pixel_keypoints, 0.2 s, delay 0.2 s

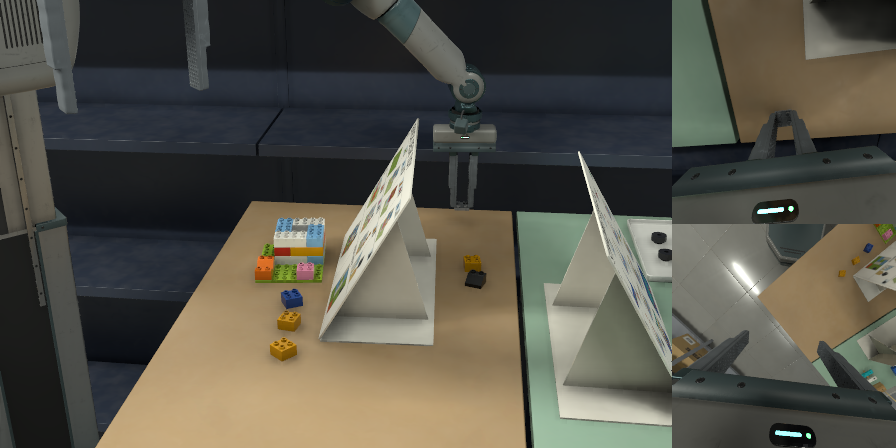R -201 -137 885, 2 91 40, 83 -24 51, 128. L 272 -51 1912, 2 91 41, -100 -1 8, 25. Base. Camera 1604, -2 -91 -40

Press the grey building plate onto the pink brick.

R284125499226314499365278499 L602319469597401471605403469 B500500500
